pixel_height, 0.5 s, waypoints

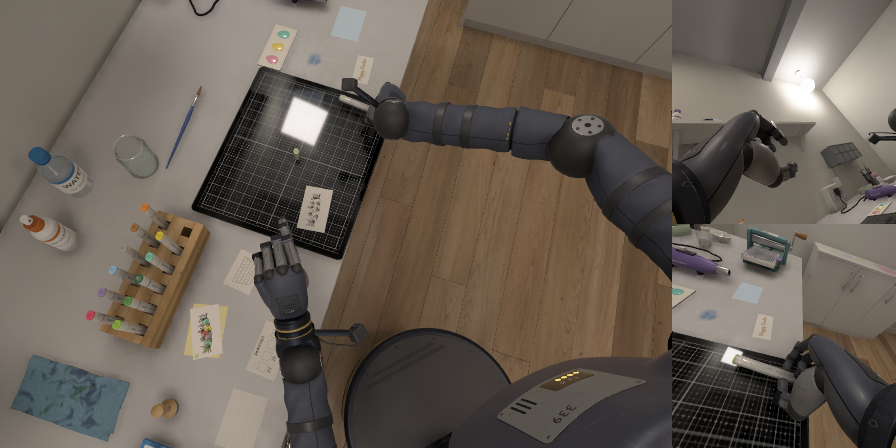R 95 863 569, -31 93 18, 49 0 87, 4, tips 18 33 106, 19 59 108, 7 44 67, -10 41 59, -22 40 54. L -73 669 215, -19 10 98, 5 99 -10, 17, tips 15 -25 124, 15 -69 125, 6 -44 75, -10 -40 66, -21 -39 60. Camera 881, 1 95 32, 100 -2 0

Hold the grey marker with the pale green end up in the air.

R370110029499496500497t501505498i501493496m500500500r500500501l500500500 L284230212500500500501t500501500i500500500m500500500r500500500l500500500
